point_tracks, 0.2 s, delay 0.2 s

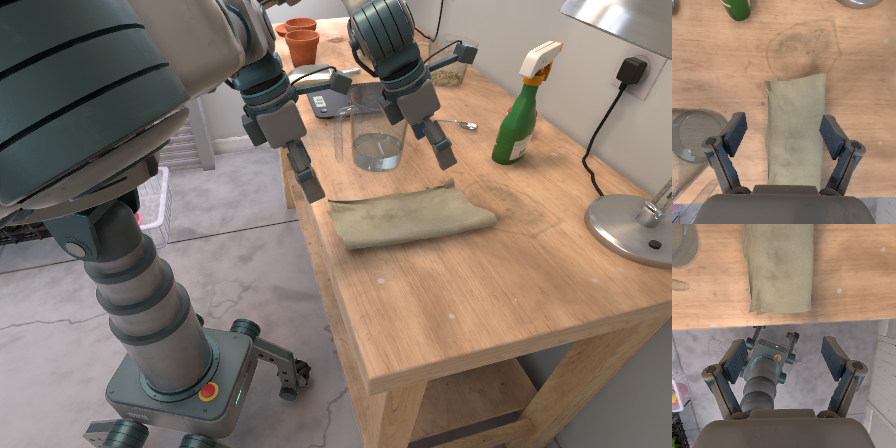R -39 -67 594, 33 69 64, 24 59 -77, 91. L 163 -124 650, 47 60 65, 23 63 -74, 90. Base. Camera 1344, -1 -74 -67
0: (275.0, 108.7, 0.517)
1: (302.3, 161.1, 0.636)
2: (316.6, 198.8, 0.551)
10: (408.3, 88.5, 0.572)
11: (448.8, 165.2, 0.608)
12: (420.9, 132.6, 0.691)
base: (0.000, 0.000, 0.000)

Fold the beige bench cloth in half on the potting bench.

0: (298.5, 113.8, 0.564)
1: (323.3, 169.3, 0.661)
2: (329.7, 184.5, 0.627)
10: (421.4, 98.7, 0.613)
11: (449.4, 159.7, 0.675)
12: (438.4, 146.7, 0.708)
